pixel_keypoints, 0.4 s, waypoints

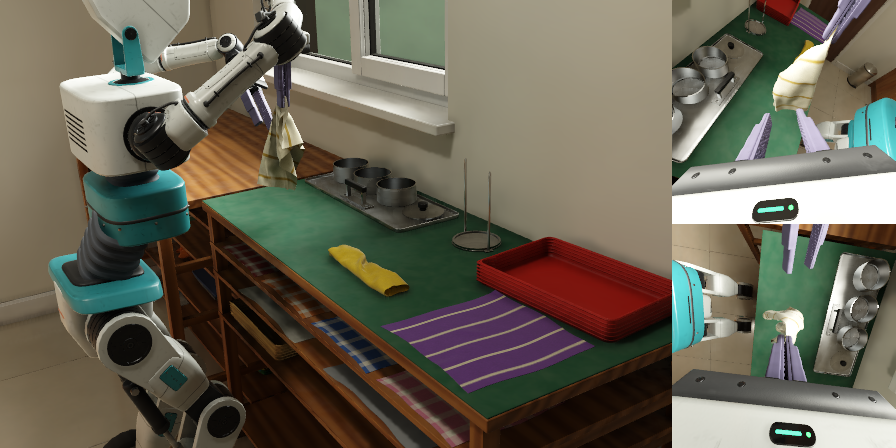R -129 -301 1887, 0 90 43, 87 -21 44, 2. L -193 -272 2051, 39 86 -33, -53 -8 -84, 47. Base. Camera 702, -5 -93 -35

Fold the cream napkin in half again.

R444239501445313499450313497 L409306513415354511436357509 B500500500
